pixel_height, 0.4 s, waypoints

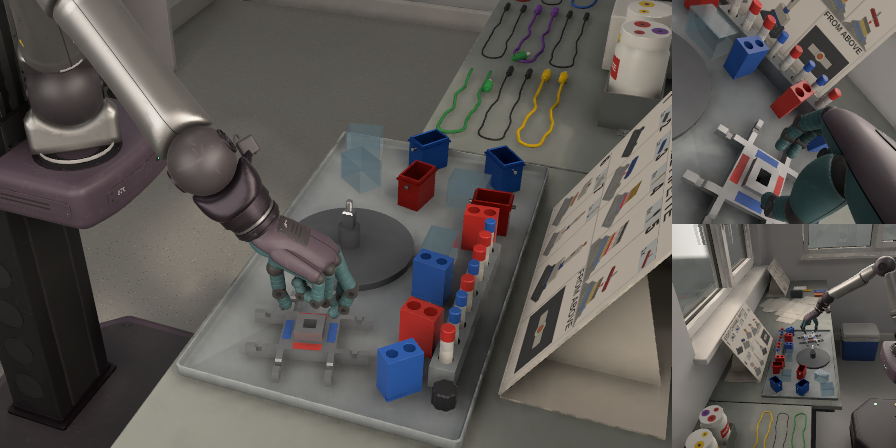R -37 708 829, 0 100 0, 99 0 -12, 46, tips 15 16 124, 23 77 125, 6 77 125, -10 40 66, -22 39 60. Base. Camera 778, 0 58 82, 100 1 0

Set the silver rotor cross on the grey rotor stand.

R310321037499499500501t500500500i500500500m500500500r500500501l500500500 B500500500
